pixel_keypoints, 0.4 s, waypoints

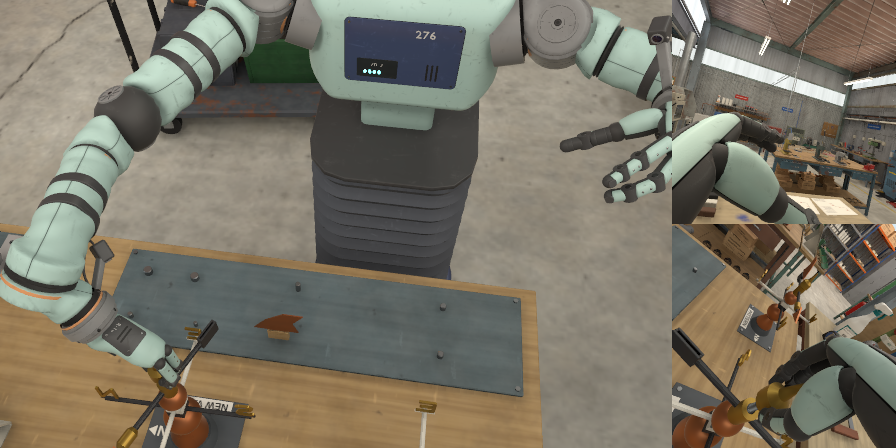R -228 188 810, 1 61 79, 89 36 -28, 17, tips 13 24 104, 21 54 105, 5 53 105. L 238 -57 591, -93 34 11, -7 -46 89, 81, tips 13 10 103, 18 -89 104, 3 -89 105. Base. Camera 997, 0 -61 -79

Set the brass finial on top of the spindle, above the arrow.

R300654512316714508331726513t501516495i498491497m500493497 L870338500731379500777440500 B500500500
